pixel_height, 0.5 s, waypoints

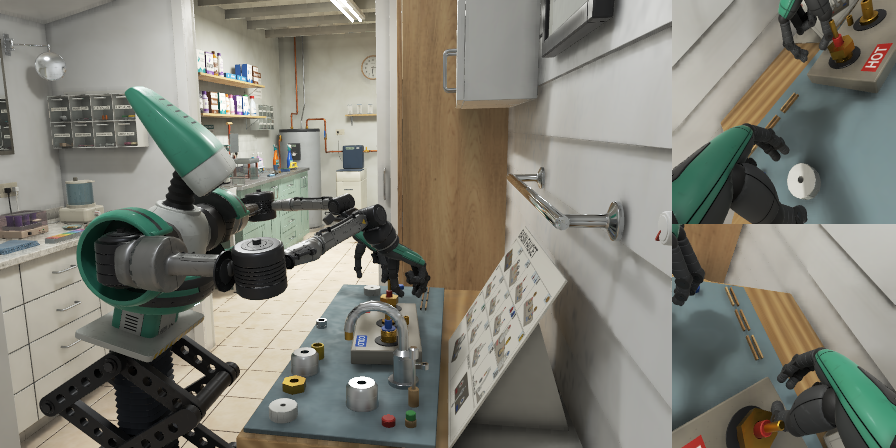R 156 391 1271, 0 100 1, 91 -1 42, 26, tips 18 38 121, 24 80 126, 7 79 126, -10 40 66, -22 39 59. L 92 408 1499, 0 100 1, -86 0 52, 65, tips 15 -7 124, 24 -87 126, 6 -86 125, -10 -40 66, -21 -39 60. Base. Camera 470, 0 17 99, 100 2 0

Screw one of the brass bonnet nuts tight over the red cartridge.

R414292077497497501550t491451500i500500500m500501500r500500500l500499499 L370274065500500500501t500500500i500499499m500500500r500500499l500500500 B499499498
